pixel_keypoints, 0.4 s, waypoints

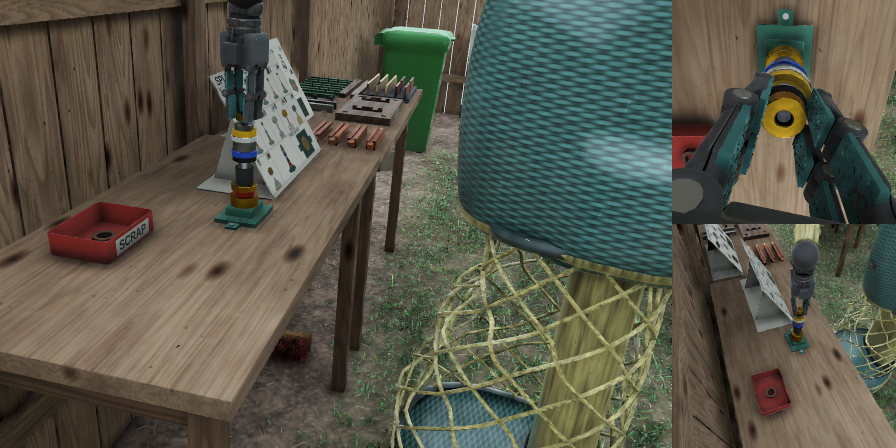R -181 -225 1177, -6 92 39, 88 24 -42, 28. Base. Camera 1304, 6 -91 -40

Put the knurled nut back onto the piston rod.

R408234498401324498416330499 B500500500
